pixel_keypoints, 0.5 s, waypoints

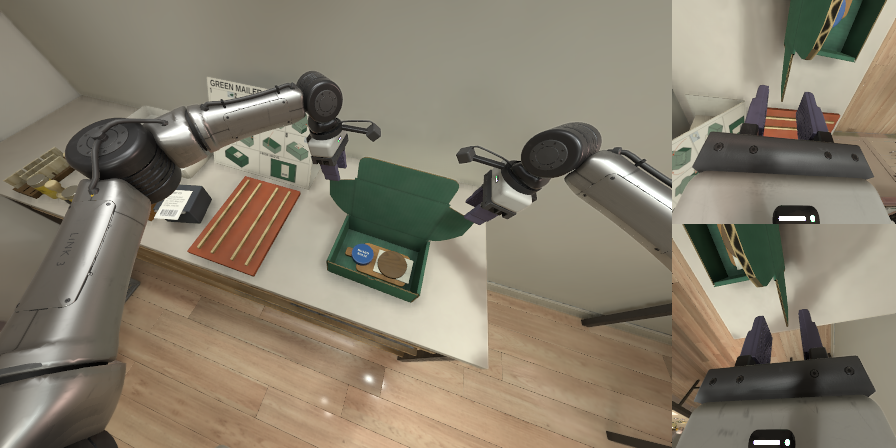R 309 -32 494, -20 47 86, 37 -77 51, 36. L -1 -137 559, 18 60 78, -37 78 -51, 36. Base. Head 18 58. Camera 1471, 0 -53 -85

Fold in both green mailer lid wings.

R666449601 L493380576498450565506428562 B500500500
